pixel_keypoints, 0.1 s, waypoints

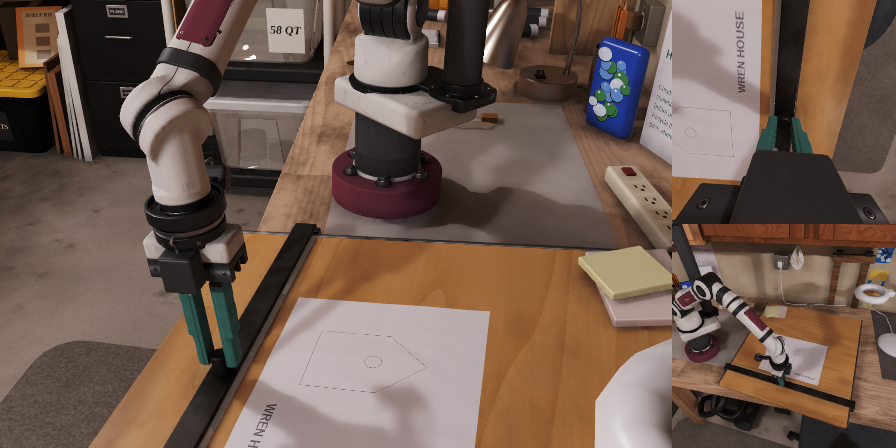R -115 126 695, 10 87 49, -96 -5 27, 18. Camera 534, 0 -86 -52

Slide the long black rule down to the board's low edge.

R320533516355685518337683511
